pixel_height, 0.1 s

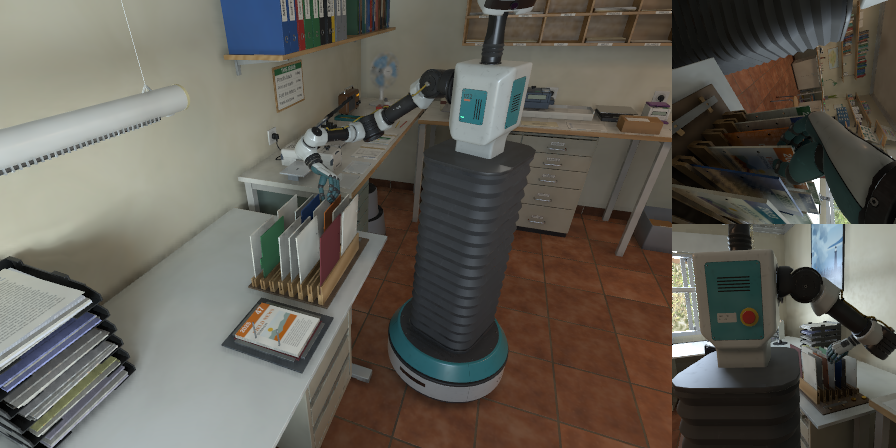R -55 639 1264, -12 82 -56, 95 -7 -30, 14, tips 15 32 124, 21 61 125, 4 61 126, -12 61 122, -27 64 109. Base. Camera 864, -2 51 86, 100 4 0

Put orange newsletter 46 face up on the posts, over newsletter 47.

R327198224500500500498t500503500i500499500m500497500r500498500l500497500 B500500500
